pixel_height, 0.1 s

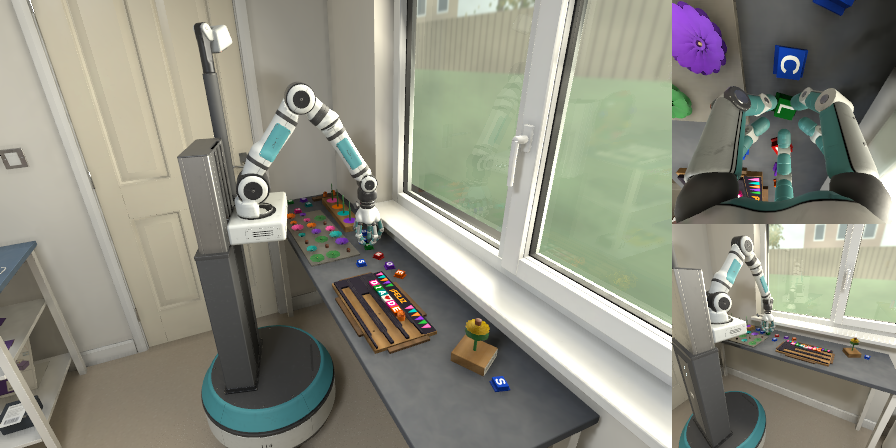R 95 734 1405, 0 100 0, 88 0 -48, 39, tips 0 -28 146, 26 -9 146, 16 22 146, -16 22 146, -26 -9 147. Base. Camera 776, -2 42 91, 100 6 0

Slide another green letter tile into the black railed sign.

R368239041500500500501t500500500i500500500m500500500r500500500l500500500 B500500500
